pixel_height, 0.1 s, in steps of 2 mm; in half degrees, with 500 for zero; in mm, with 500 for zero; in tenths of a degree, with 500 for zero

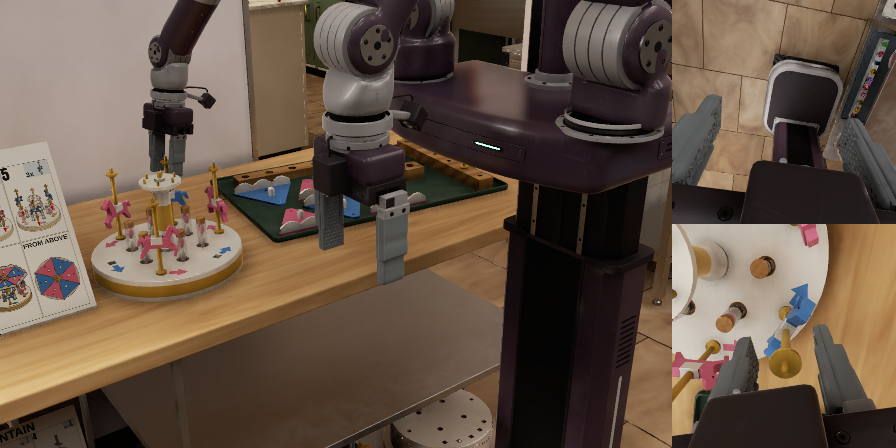R -345 505 1458, -11 99 -13, -78 -1 63, 46. L 17 359 750, 0 100 0, -58 0 82, 94. Base. Camera 1466, -1 40 92, 100 2 0

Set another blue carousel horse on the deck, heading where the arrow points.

R165164483500500500500 L358252554 B500500500
